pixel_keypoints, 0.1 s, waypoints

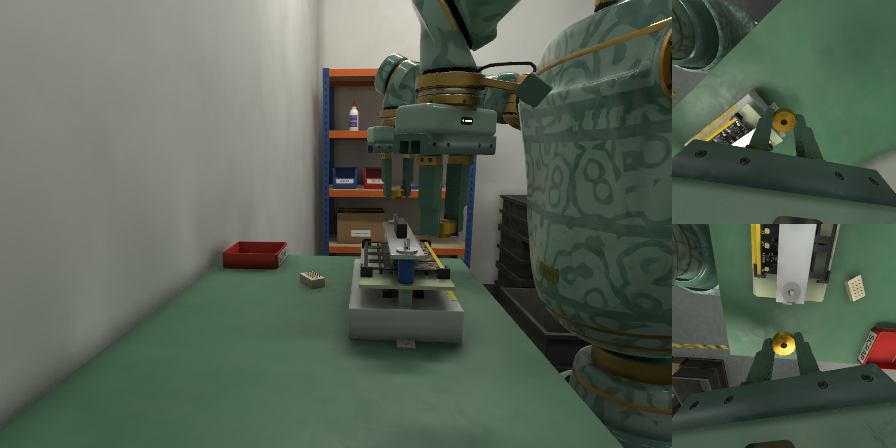R 119 -66 824, 1 98 17, -97 5 -23, 28. L 116 -2 461, -1 99 17, -81 9 -59, 28. Base. Camera 249, 0 -99 -17

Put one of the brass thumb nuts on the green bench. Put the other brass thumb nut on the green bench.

R562355518565447509555447528 L620328451605505479622504429 B500500500
